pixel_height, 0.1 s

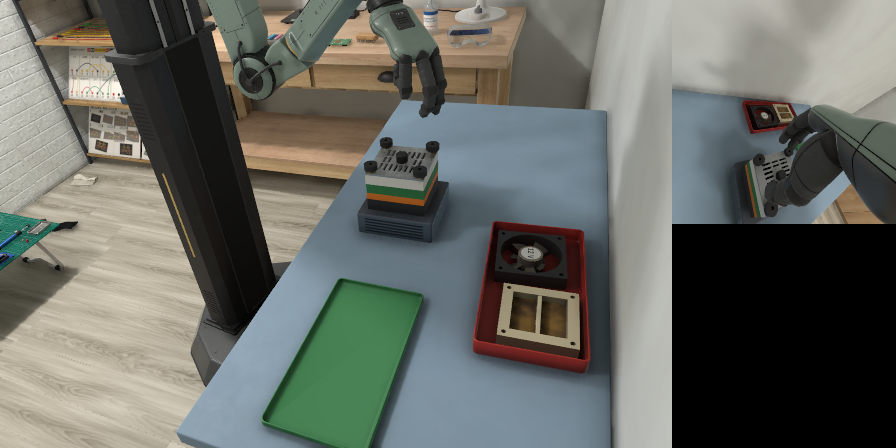R 105 387 884, 0 100 0, 38 0 -92, 68, tips 19 13 149, 31 100 150, 8 100 150, -13 49 80. Camera 623, -7 60 80, 99 12 0

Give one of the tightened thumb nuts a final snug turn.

R412089251500483500519t500489500i500510500m500510500r500500500
